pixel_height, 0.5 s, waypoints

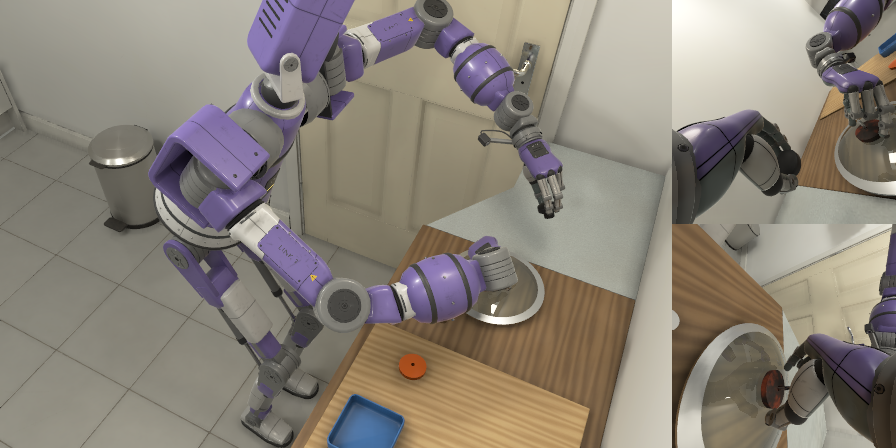R 343 1047 860, 54 82 20, -35 0 94, 44, tips 15 6 124, 15 87 125, 6 43 74, -10 40 66. L 454 949 966, 33 84 -43, -12 49 86, 34, tips 15 -22 124, 24 -70 125, 7 -70 126, -10 -43 55. Base. Camera 1098, 0 72 69, 100 0 0

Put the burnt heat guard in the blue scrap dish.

R495273043500500500493t500505500i500494500m500500500r500500500 L546204149500500500485t502482496i499509498m500508498r500500500 B500500500
